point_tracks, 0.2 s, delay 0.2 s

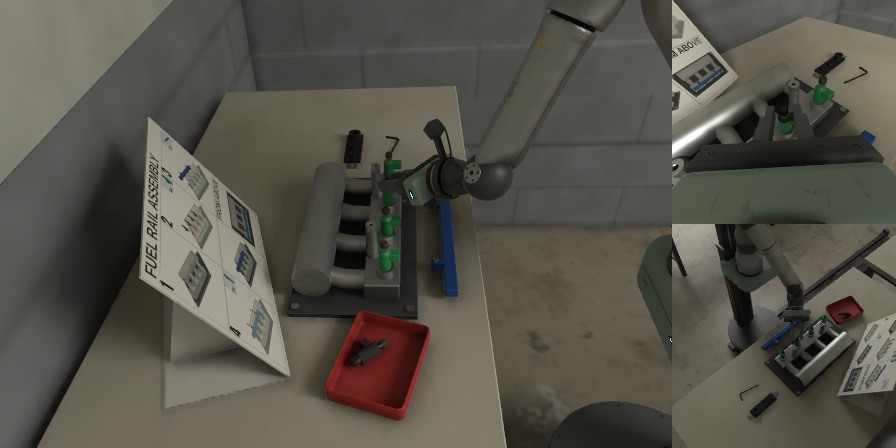R 102 -79 1063, -59 -2 81, 71 -49 51, 26. Camera 729, -8 -77 -63
0: (437.2, 177.9, 0.966)
1: (381.7, 186.3, 1.052)
2: (397.9, 175.2, 1.075)

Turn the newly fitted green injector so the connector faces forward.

0: (435.2, 167.5, 0.967)
1: (381.0, 184.6, 1.052)
2: (396.2, 173.3, 1.076)
